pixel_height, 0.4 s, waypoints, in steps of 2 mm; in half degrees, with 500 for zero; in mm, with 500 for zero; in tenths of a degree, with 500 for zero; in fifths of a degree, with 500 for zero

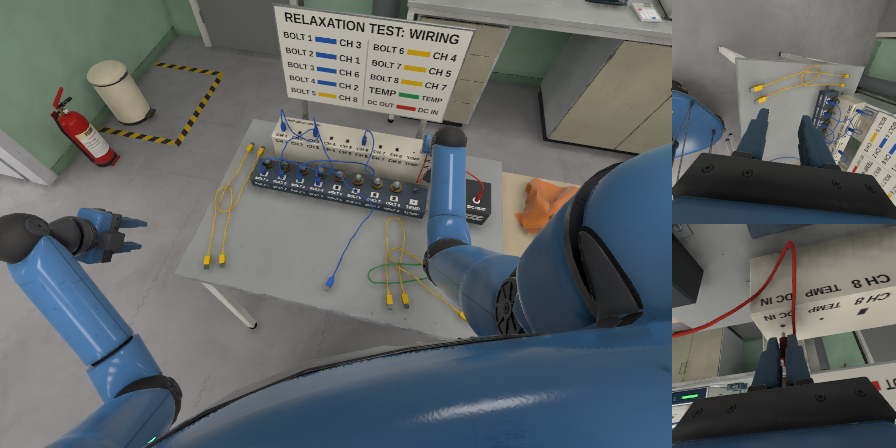R 299 746 686, 14 78 61, -97 0 23, 12. L -435 623 330, 15 86 49, 27 -51 82, 40. Base. Head -21 60. Camera 1747, 0 87 50, 100 0 0

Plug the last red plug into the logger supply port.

R433150498497500501488 L134233562 B500500500 E500500
